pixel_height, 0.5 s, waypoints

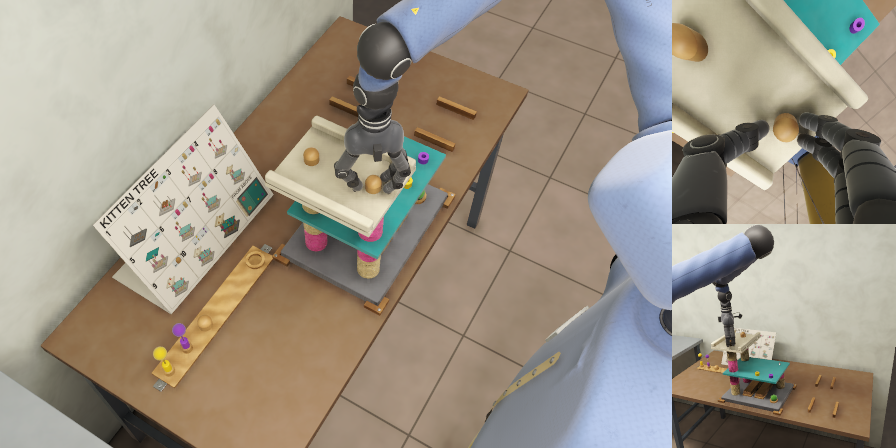R 62 1121 868, 1 100 0, 99 -1 12, 38, tips 0 -31 176, 15 29 178, -15 29 178. Base. Camera 1501, -1 83 56, 100 1 0

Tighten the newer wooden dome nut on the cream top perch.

R373181380500390501499t500501500i500499500m500500500 B500500500
